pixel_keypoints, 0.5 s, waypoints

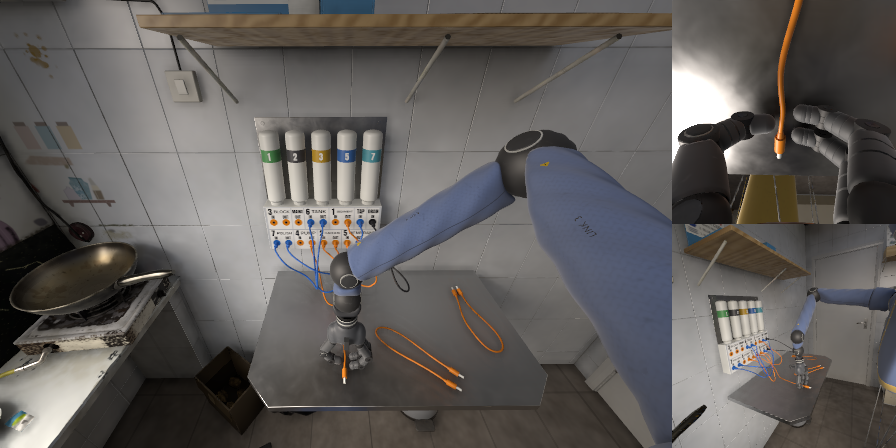R 30 431 773, 0 90 44, 100 1 -3, 20, tips 0 -22 159, 15 20 160, -15 21 160. Base. Head 7 31. Camera 772, 0 -86 -52

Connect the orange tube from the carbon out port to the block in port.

R509665502504705501513706501t500507500i500492500m500492500 B500500500 E500500
